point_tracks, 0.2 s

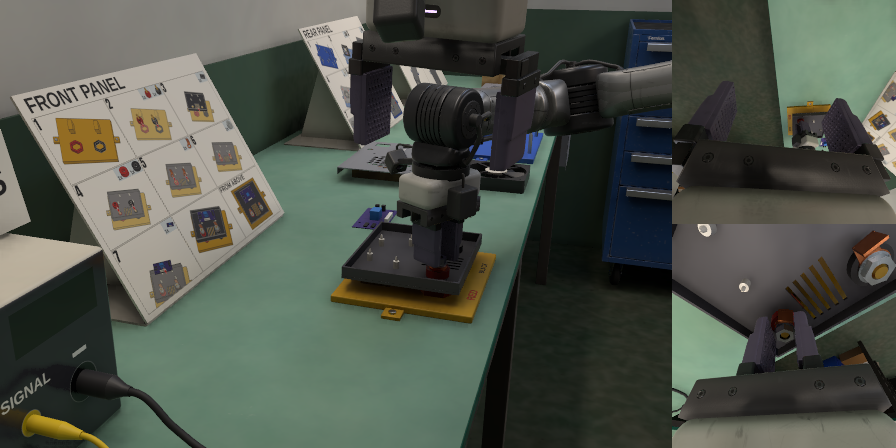R 127 34 919, 0 94 34, 78 -21 59, 23. L 71 -63 511, -1 92 39, -84 -22 50, 94. Camera 410, 0 -94 -34
0: (440.3, 158.2, 0.878)
1: (423.4, 254.1, 0.907)
2: (447.1, 246.0, 0.932)
10: (448.1, -48.3, 0.464)
11: (366.4, 121.3, 0.539)
12: (513.7, 147.3, 0.482)

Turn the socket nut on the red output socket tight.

0: (438.9, 158.6, 0.876)
1: (429.8, 256.7, 0.899)
2: (438.1, 244.7, 0.936)
10: (447.9, -48.4, 0.464)
11: (366.2, 121.2, 0.539)
12: (513.5, 147.1, 0.482)
